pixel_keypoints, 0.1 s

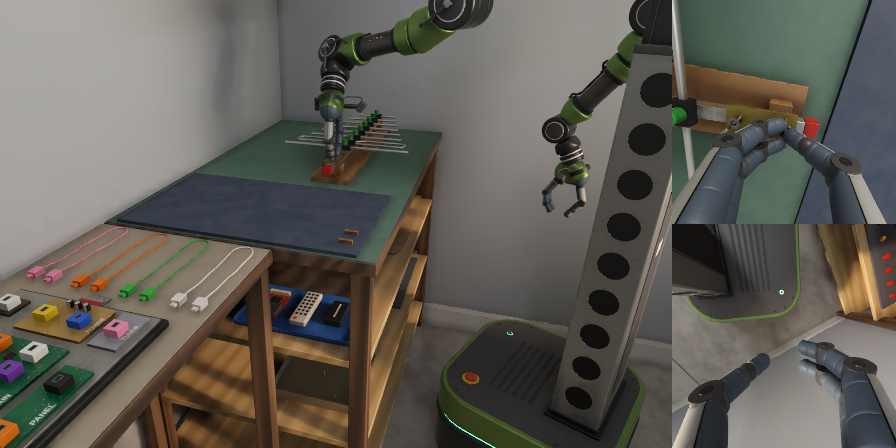R 647 -43 1481, -9 87 49, -76 -38 53, 30, tips 0 -24 146, 12 23 147, -12 23 147. L -10 -186 1297, 0 91 42, -21 42 -88, 0, tips 0 8 144, 12 -7 146, -12 -6 145. Base. Camera 1260, 0 -91 -42

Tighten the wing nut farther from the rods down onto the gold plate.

R734420500727480502713473499t500500501 L495319501493390501497388499t500493497i500506497m500503499 B500500500
